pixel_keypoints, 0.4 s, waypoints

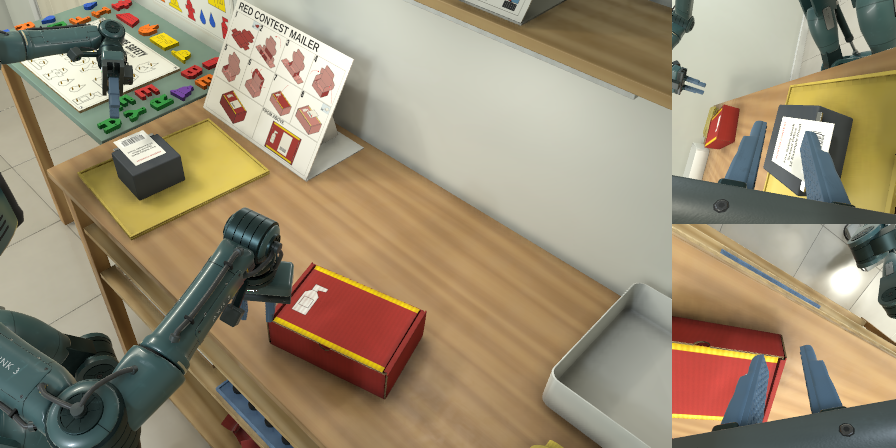R -126 141 1048, -6 60 80, -100 -9 -2, 30. L -506 -265 1503, 18 90 -40, -31 43 85, 32. Base. Camera 997, 0 -72 -69

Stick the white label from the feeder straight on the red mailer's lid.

R418569500 L277263500 B500537476
